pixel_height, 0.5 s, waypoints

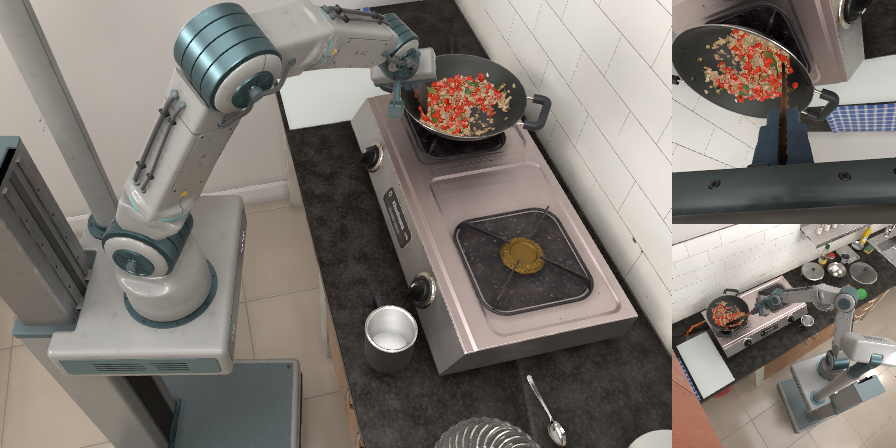R 141 768 938, 26 80 54, -96 23 13, 4. Base. Camera 1100, 0 79 61, 100 1 0

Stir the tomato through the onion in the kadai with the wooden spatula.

R455077352501506506496 B500500500
